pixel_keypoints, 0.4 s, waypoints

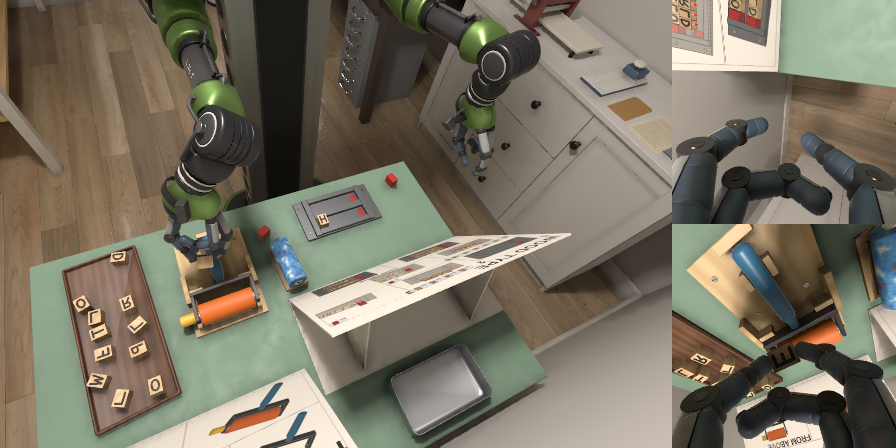R -238 56 649, -5 83 56, 100 5 1, 0, tips 0 -19 146, 12 18 147, -12 -22 98. L 302 -133 799, 16 82 55, -39 -46 79, 8, tips 0 24 146, 12 -23 147, -12 21 97. Base. Camera 719, 12 -52 -85

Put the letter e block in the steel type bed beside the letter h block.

R406444561434516570440518556t500505499i500492497m500500500 L638328500631407497638411503t500500500i500500500m500500500 B500500500
